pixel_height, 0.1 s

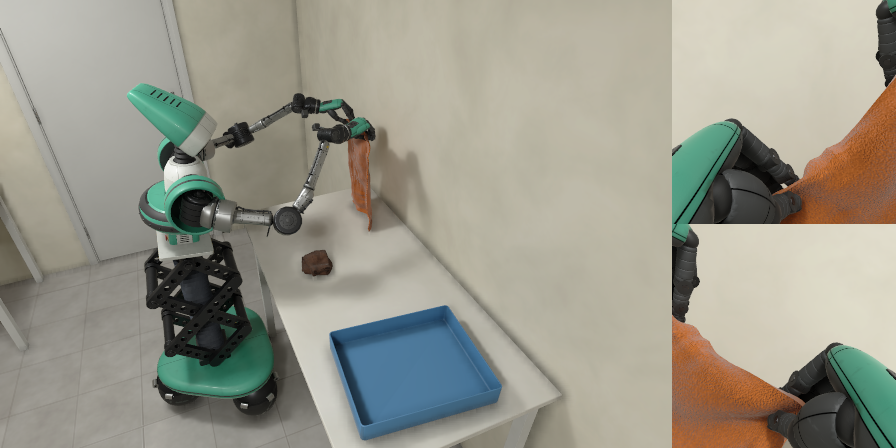R 95 701 1588, 48 75 45, 54 -66 53, 0, tips 16 43 124, 22 55 127, 3 49 127, -13 47 122, -27 49 109. L 36 700 1746, 66 75 0, -75 66 0, 1, tips 15 -39 125, 22 -56 127, 2 -54 128, -13 -48 122, -28 -49 109. Base. Camera 1123, -2 57 82, 100 3 0

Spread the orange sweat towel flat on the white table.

R356145394496500505501t506542472i497473486m502486492r500501500l500501500 L340128396500501507499t507454473i497531485m504520489r500501500l500500500 B500500500
